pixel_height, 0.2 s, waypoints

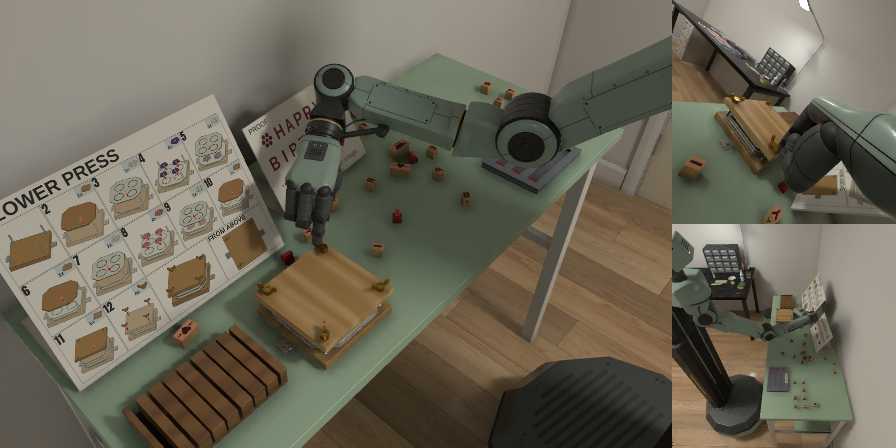R -41 745 757, -10 92 -38, -23 -40 -89, 0, tips 28 53 96, 22 63 151, 8 53 89, -13 48 80. Base. Camera 823, -1 69 72, 100 1 0

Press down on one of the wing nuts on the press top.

R321233077500500499500t500500500i503485494m500500500r500500500 B500500500
